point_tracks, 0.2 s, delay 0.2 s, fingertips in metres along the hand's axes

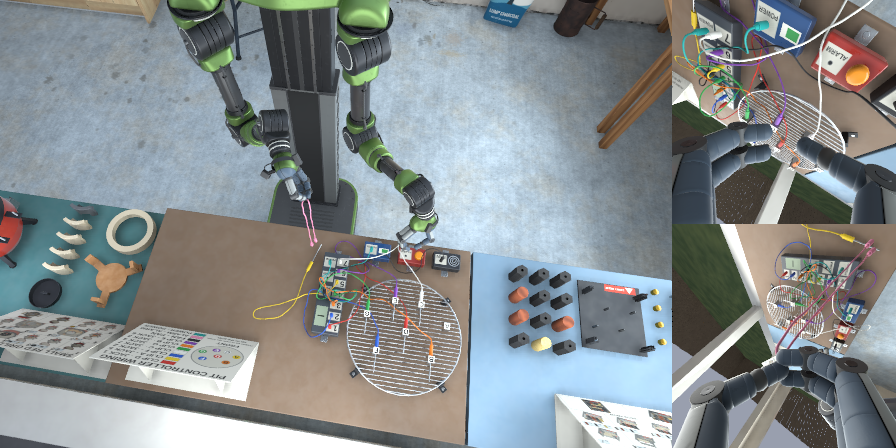R -87 -69 1224, 45 81 37, 17 -49 86, 0, tips 0 -4 129, 12 1 131, -12 2 131. L 250 84 1441, -28 79 54, 92 6 39, 23, tips 0 21 130, 12 -19 131, -12 -19 130. Base. Camera 2389, 0 -41 -91
0: (284.0, 162.8, 1.179)
1: (303.9, 200.6, 1.215)
2: (305.5, 197.5, 1.232)
3 thumb: (0.000, -0.004, 0.129)
4 index: (0.012, 0.001, 0.131)
5 middle: (-0.012, 0.002, 0.131)
10: (423.4, 219.7, 1.375)
11: (414.7, 248.2, 1.449)
12: (403.9, 247.7, 1.432)
13 thumb: (0.000, 0.021, 0.130)
14 index: (0.012, -0.019, 0.131)
15 middle: (-0.012, -0.019, 0.130)
base: (0.000, 0.000, 0.000)

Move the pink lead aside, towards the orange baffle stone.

0: (280.5, 162.8, 1.182)
1: (301.1, 200.3, 1.216)
2: (303.0, 197.2, 1.233)
3 thumb: (0.000, 0.008, 0.119)
4 index: (0.012, -0.010, 0.123)
5 middle: (-0.012, -0.010, 0.123)
10: (423.4, 219.7, 1.375)
11: (414.7, 248.1, 1.449)
12: (403.9, 247.7, 1.432)
